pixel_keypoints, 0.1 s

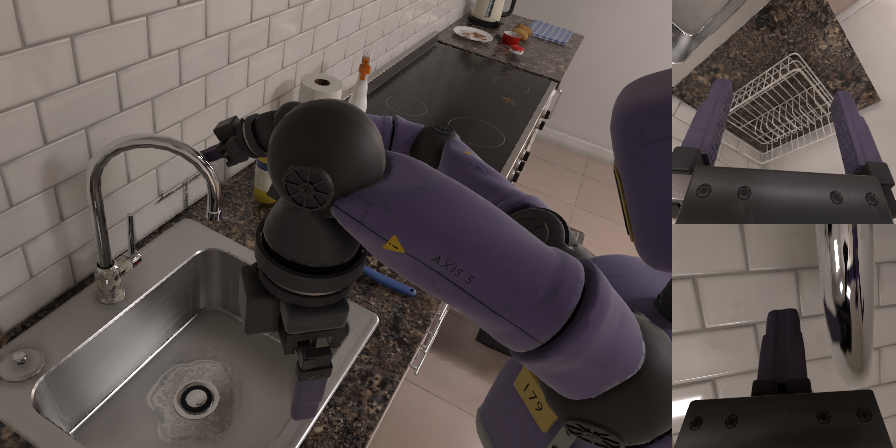R -222 -112 872, -89 25 38, -17 60 -78, 0. L -33 101 394, -16 77 62, 28 64 -72, 68. Camera 1703, 16 -77 -62

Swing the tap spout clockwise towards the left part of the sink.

R427366499371395501365405497 L476521500470776500444632500
